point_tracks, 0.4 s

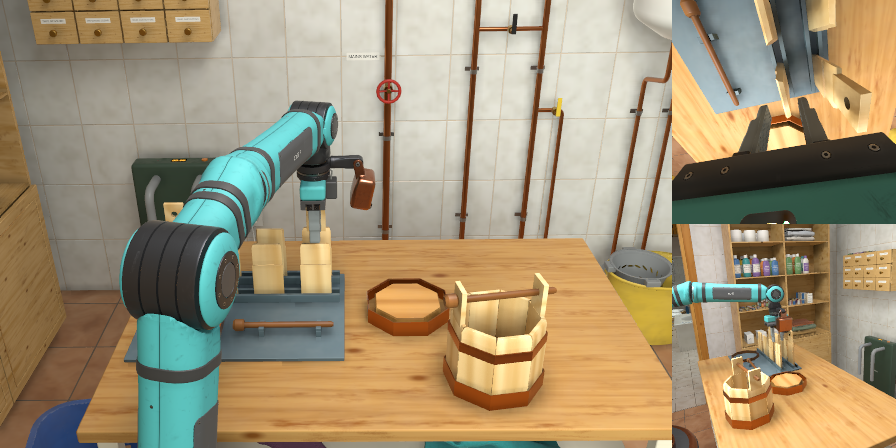R -41 15 1419, 2 89 46, 2 -46 89, 35. Camera 829, -2 -89 -46
0: (312.4, 174.9, 1.365)
1: (313.8, 236.9, 1.395)
2: (314.9, 224.0, 1.444)

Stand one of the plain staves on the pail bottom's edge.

0: (312.2, 185.9, 1.377)
1: (313.6, 247.1, 1.407)
2: (314.7, 234.0, 1.456)
